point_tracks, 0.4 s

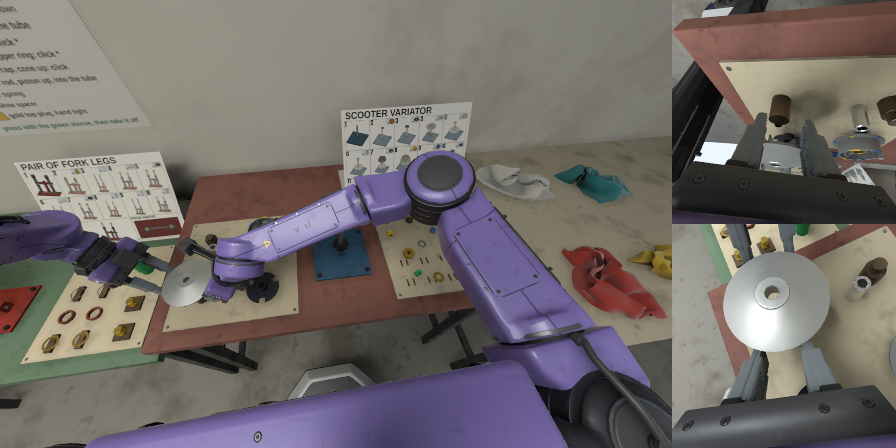R -281 148 543, -57 44 70, 13 -79 60, 40. L -406 135 553, 57 55 61, 13 -79 60, 41. Base. Head -9 53. Camera 605, 0 -61 -79
0: (228.0, 270.8, 0.460)
1: (209.8, 298.5, 0.525)
2: (221.0, 274.1, 0.561)
10: (106.5, 256.1, 0.480)
11: (172.1, 268.1, 0.571)
12: (157.7, 291.8, 0.535)
base: (0.000, 0.000, 0.000)
head: (-0.150, 0.919)

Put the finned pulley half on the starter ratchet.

0: (253.7, 257.7, 0.458)
1: (232.1, 287.1, 0.523)
2: (241.8, 263.4, 0.559)
10: (131.3, 243.4, 0.478)
11: (193.2, 257.5, 0.569)
12: (180.2, 280.5, 0.533)
